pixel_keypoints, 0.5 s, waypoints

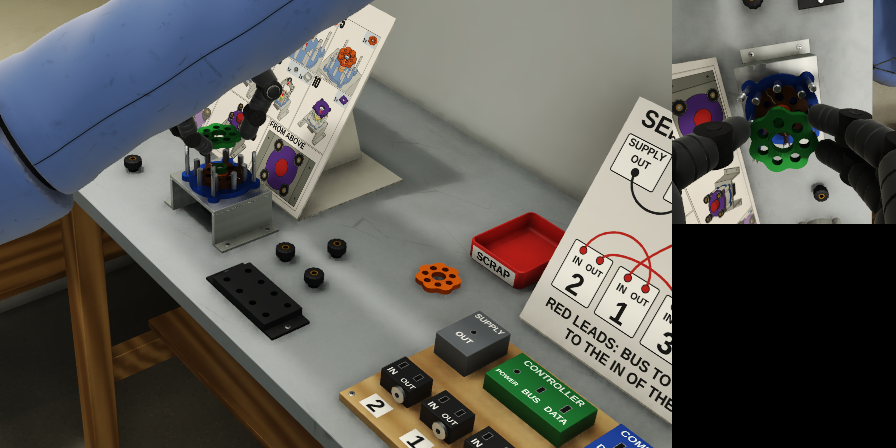R -149 -121 1394, -6 82 57, -90 20 -39, 48, tips 0 -38 176, 15 28 178, -15 37 178. Camera 832, 5 -82 -56

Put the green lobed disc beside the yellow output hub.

R291163584313278578276286583t500505499i500496499m500497499
